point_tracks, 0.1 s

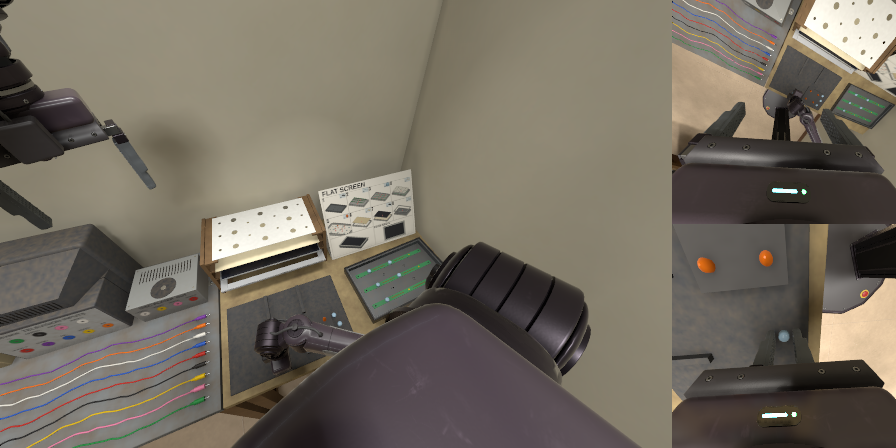R -158 417 695, 0 68 73, 35 69 -64, 25. L -329 -37 310, 0 68 73, 73 -50 46, 110. Base. Head -43 47. Camera 806, 0 -68 -73
0: (276.5, 346.6, 0.607)
1: (282.6, 349.8, 0.709)
2: (285.5, 365.1, 0.681)
10: (2.8, 103.0, 0.222)
11: (149.4, 177.3, 0.340)
12: (32.9, 219.1, 0.280)
base: (0.000, 0.000, 0.000)
head: (-0.748, 0.821)

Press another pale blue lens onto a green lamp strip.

0: (276.4, 346.8, 0.607)
1: (283.3, 353.9, 0.702)
2: (284.6, 360.8, 0.689)
10: (2.4, 103.0, 0.222)
11: (149.2, 177.3, 0.340)
12: (32.8, 219.2, 0.280)
head: (-0.746, 0.821)
